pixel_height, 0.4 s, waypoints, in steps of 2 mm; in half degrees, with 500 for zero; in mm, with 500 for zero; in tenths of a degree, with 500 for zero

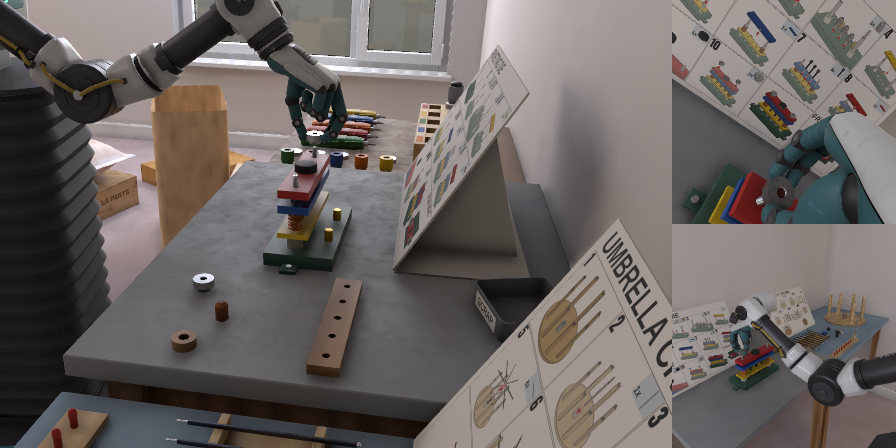R -26 280 1006, 0 100 0, 99 0 -16, 20, tips 15 30 124, 23 65 125, 6 66 125, -10 42 56, -22 41 51. Base. Camera 1232, 1 40 92, 100 -3 0

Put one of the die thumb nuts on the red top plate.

R313136472500500500485t501511497i499494499m500495498r500500500l500500500 B500500500
